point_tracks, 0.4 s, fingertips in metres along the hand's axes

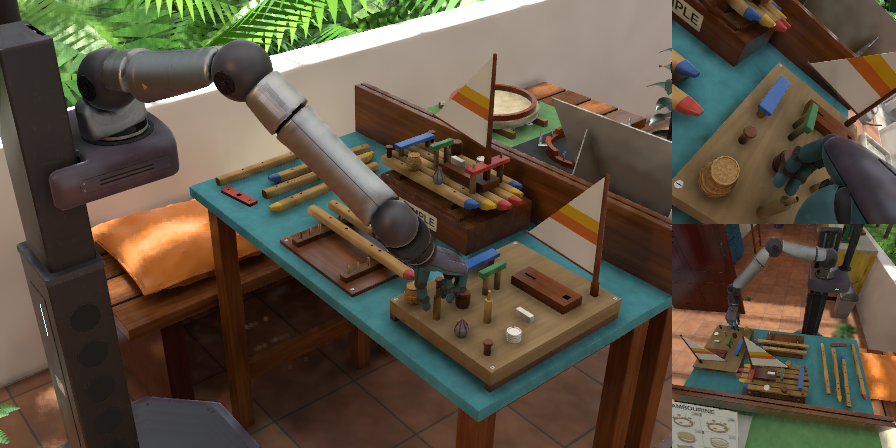R 183 136 1531, 3 86 51, 81 -32 50, 33, tips 15 23 124, 23 70 125, 6 71 125, -10 40 66, -22 39 59. Base. Camera 986, -3 -86 -50
0: (438.0, 241.6, 1.470)
1: (424.7, 303.0, 1.517)
2: (446.5, 292.5, 1.544)
3 thumb: (0.015, 0.023, 0.124)
4 index: (0.023, 0.070, 0.125)
5 middle: (0.006, 0.071, 0.125)
6 ring: (-0.010, 0.040, 0.066)
7 little: (-0.022, 0.039, 0.059)
base: (0.000, 0.000, 0.000)

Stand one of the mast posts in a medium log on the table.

0: (438.0, 241.8, 1.470)
1: (426.5, 302.2, 1.520)
2: (444.6, 293.5, 1.542)
3 thumb: (0.015, 0.028, 0.124)
4 index: (0.023, 0.066, 0.125)
5 middle: (0.006, 0.067, 0.125)
7 little: (-0.021, 0.039, 0.059)
